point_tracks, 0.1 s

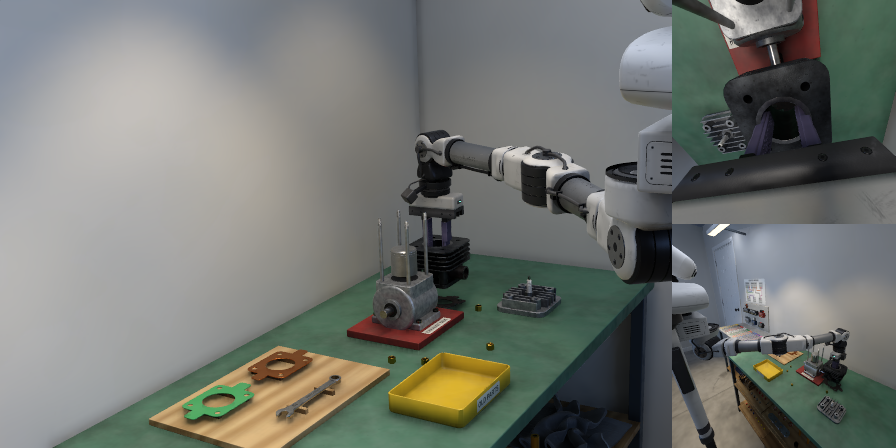R 223 50 1953, 7 97 25, -83 -9 55, 31. Base. Camera 680, -6 -97 -25
0: (434.5, 192.8, 1.922)
1: (447.0, 247.2, 1.938)
2: (426.3, 244.8, 1.967)
base: (0.000, 0.000, 0.000)

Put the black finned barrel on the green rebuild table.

0: (434.6, 190.7, 1.920)
1: (450.0, 245.5, 1.932)
2: (423.6, 242.5, 1.968)
